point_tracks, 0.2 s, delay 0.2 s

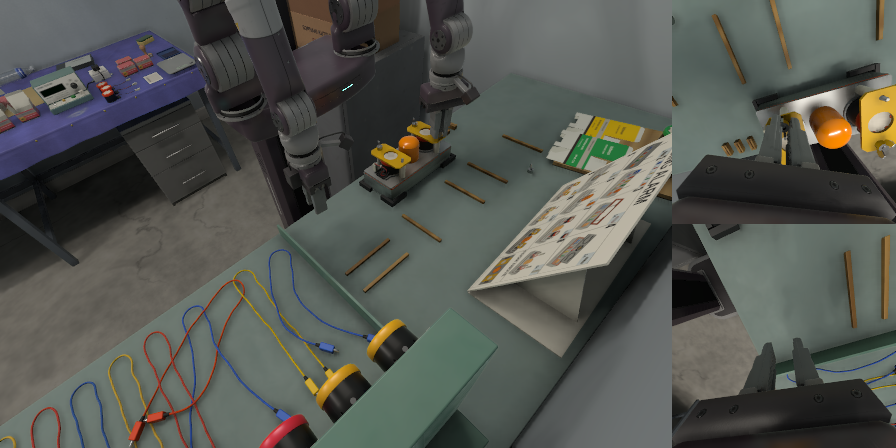R -44 -48 736, 13 64 76, 52 60 -60, 27. L 257 -233 822, 13 65 75, -97 25 -5, 12. Base. Camera 618, -13 -64 -75
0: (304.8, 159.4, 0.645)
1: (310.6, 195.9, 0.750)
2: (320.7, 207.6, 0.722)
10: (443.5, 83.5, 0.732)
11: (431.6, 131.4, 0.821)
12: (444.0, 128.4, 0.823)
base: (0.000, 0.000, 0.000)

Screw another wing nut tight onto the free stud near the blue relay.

0: (304.9, 159.4, 0.645)
1: (310.7, 195.9, 0.750)
2: (320.8, 207.6, 0.722)
10: (443.7, 84.0, 0.732)
11: (433.8, 129.1, 0.828)
12: (441.2, 131.2, 0.818)
